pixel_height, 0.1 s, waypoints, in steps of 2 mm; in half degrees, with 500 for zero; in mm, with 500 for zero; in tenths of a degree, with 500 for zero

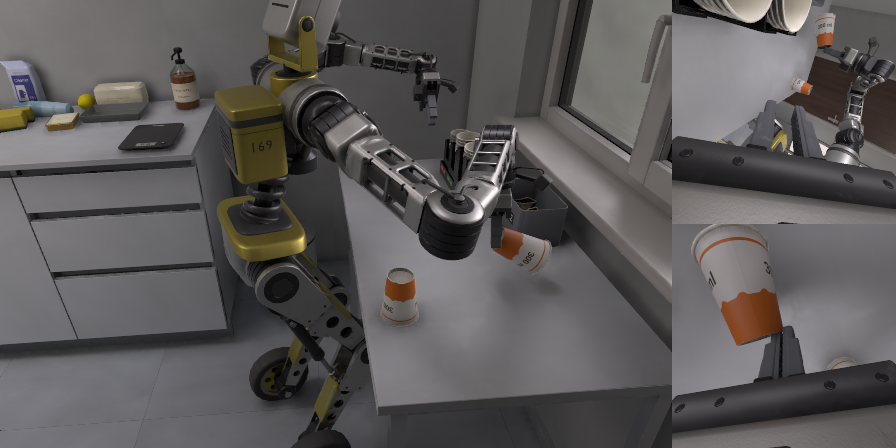R 309 562 852, 6 99 -15, -24 -13 -96, 1. L 255 466 1346, -1 50 -86, 0 -86 -50, 20. Base. Camera 1431, -2 51 86, 100 4 0

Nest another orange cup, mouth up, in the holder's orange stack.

R473206444542434502499 L427119481486502499500 B501500500
